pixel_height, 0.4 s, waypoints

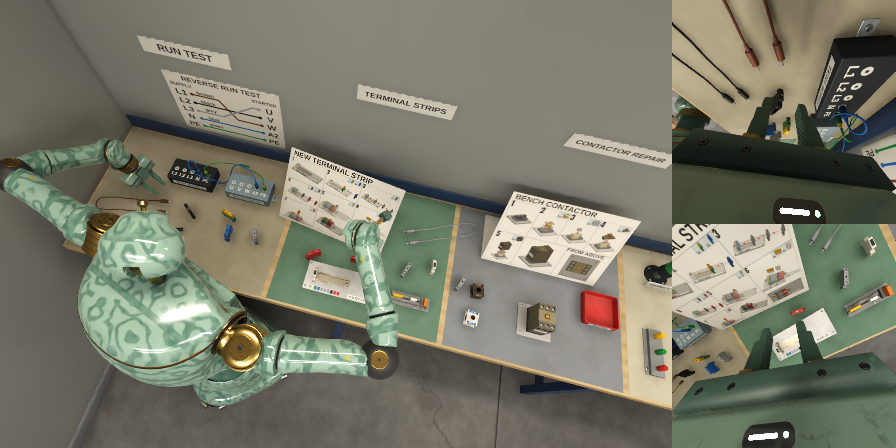R 122 1101 459, 10 93 37, 83 13 -55, 34. L -605 1301 732, 45 89 -13, 48 -12 87, 33. Base. Camera 1415, 3 91 42, 100 -4 0

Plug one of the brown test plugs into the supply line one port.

R362237314 L158195042485464499500 B500500500
